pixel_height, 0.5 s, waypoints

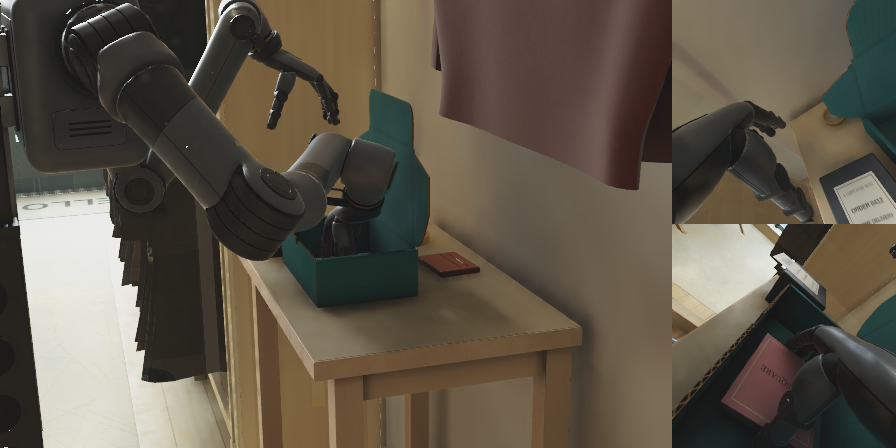R -1 495 1530, -1 100 3, -26 -3 96, 96, tips 17 -19 118, 29 109 122, 6 106 124, -18 107 121. L -68 287 1784, 0 100 0, -93 0 -37, 96, tips 17 13 122, 29 -106 123, 6 -107 125, -18 -107 121. Base. Camera 511, -1 26 96, 100 3 0

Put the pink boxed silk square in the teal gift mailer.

R342270015499500500500t500496498i500506497m500511494r499510495 L302119224 B500500500
